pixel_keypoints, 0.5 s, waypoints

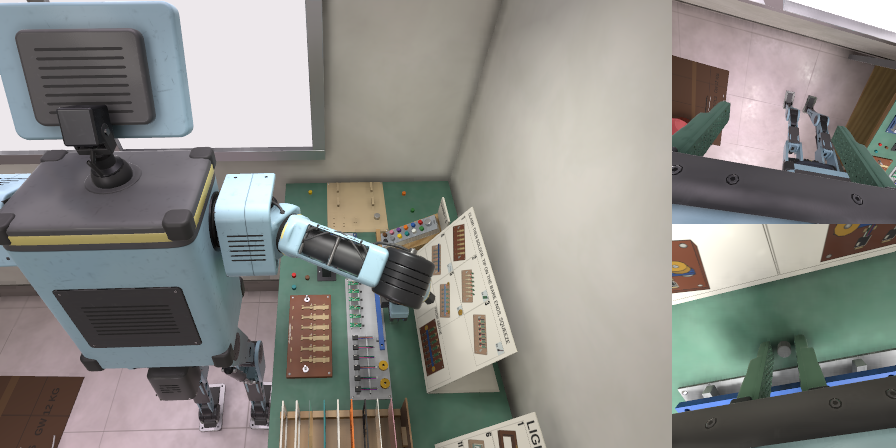R 168 269 1248, 0 63 77, 3 77 -63, 24. L -696 -324 1133, 0 63 77, 100 -3 2, 110. Base. Camera 1146, 0 -64 -77

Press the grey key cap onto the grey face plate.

R560604500555631494557640506 L217256500 B500500500
